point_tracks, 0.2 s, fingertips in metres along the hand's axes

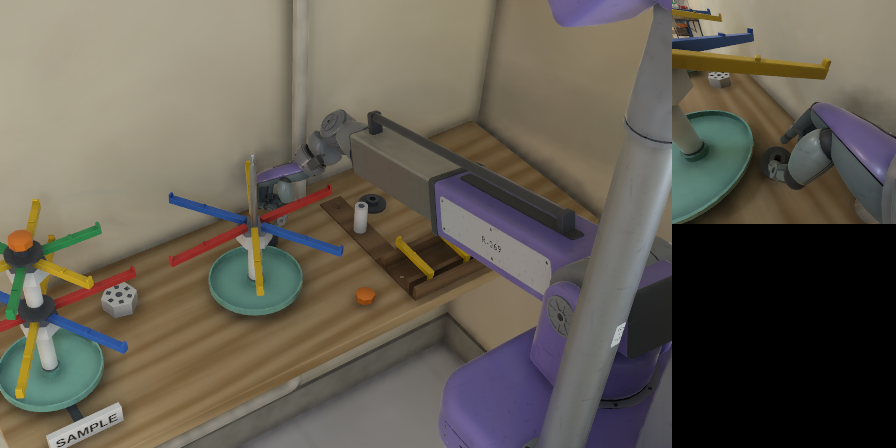R -137 -3 1886, -20 95 22, -94 -25 23, 14, tips 15 24 122, 15 71 123, 6 36 87, -8 31 78, -18 32 70. Base. Camera 1297, 3 -75 -66
0: (274.5, 160.2, 1.859)
1: (271.1, 223.6, 1.882)
2: (254.6, 219.1, 1.890)
3 thumb: (0.015, 0.024, 0.122)
4 index: (0.015, 0.071, 0.123)
5 middle: (0.006, 0.036, 0.087)
6 ring: (-0.008, 0.031, 0.078)
7 little: (-0.018, 0.032, 0.070)
base: (0.000, 0.000, 0.000)

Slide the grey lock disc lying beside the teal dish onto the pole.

0: (274.3, 162.1, 1.861)
1: (270.9, 225.4, 1.884)
2: (254.4, 220.9, 1.892)
5 middle: (0.006, 0.036, 0.086)
